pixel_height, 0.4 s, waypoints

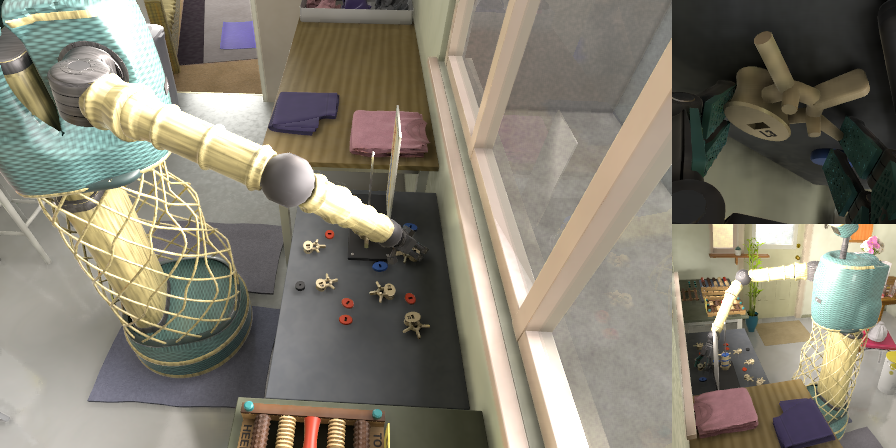R 270 1144 989, 48 77 43, -67 -1 75, 81. Base. Camera 1171, 0 72 69, 100 0 0

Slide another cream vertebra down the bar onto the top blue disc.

R412241047500499500493 B500500500
